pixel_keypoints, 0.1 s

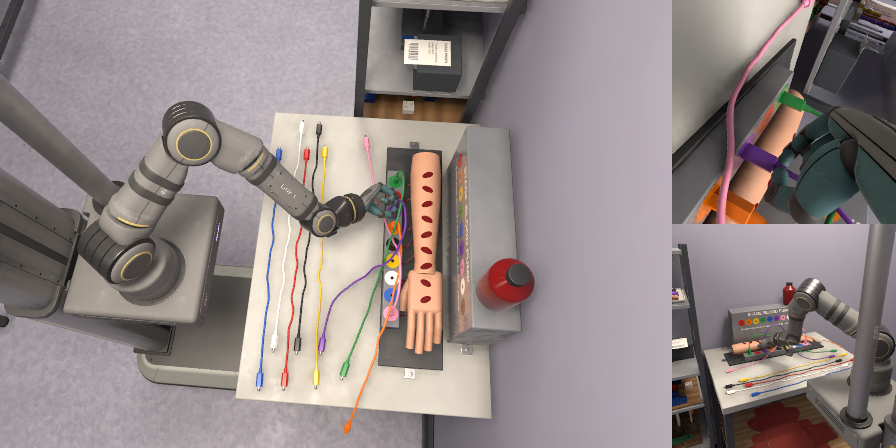R 145 -38 1097, 87 36 35, 24 -91 33, 0, tips 14 32 91, 15 46 92, 6 38 52. Base. Camera 1901, -1 -35 -94

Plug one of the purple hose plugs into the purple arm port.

R517446503559482504561470504t505524481i506476479m500500500 B500500500
